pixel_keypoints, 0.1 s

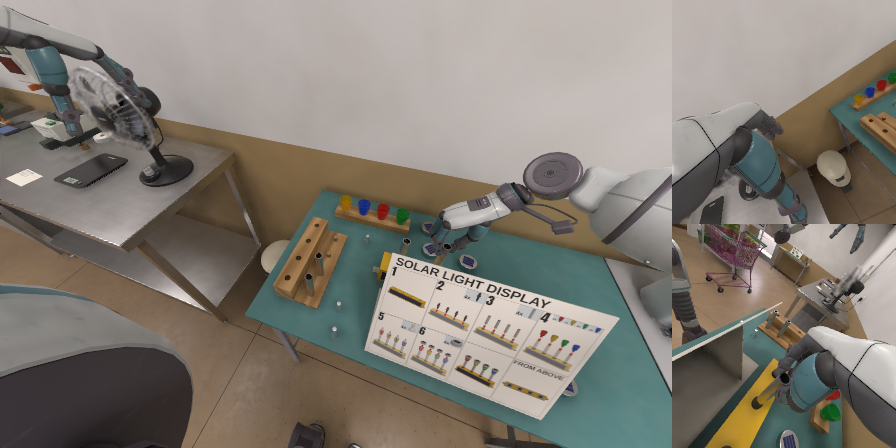R 292 59 591, -4 68 73, -99 -15 8, 7, tips 21 43 153, 35 77 155, 9 64 153. L -462 -230 458, 0 66 75, -35 71 -62, 119, tips 21 14 152, 30 -130 154, 6 -130 154. Base. Camera 690, 0 -66 -75

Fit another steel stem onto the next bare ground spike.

R630485504612533504605532503t503509498i498489497m500499500 L219218500 B500500500
